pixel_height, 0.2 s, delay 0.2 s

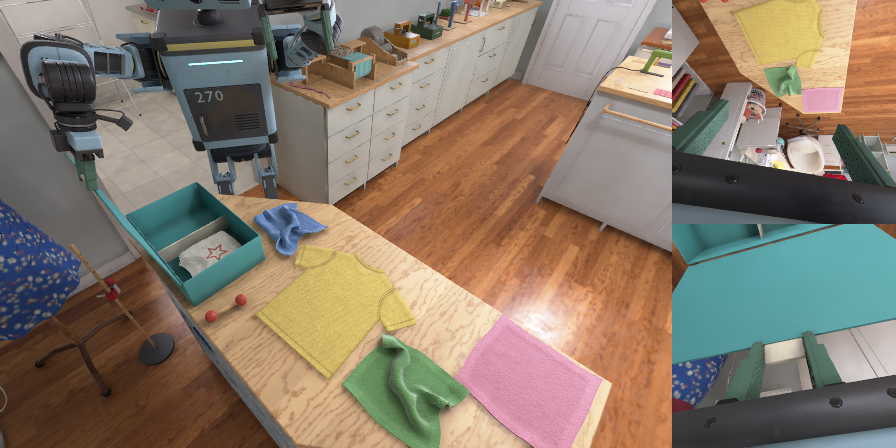R -551 452 597, -21 95 -21, 71 0 -70, 40. L -69 222 739, 19 87 -45, 93 -1 38, 110. Base. Camera 818, 0 70 71, 100 0 0

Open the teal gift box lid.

R084182363500500501497 L301048595 B500500500
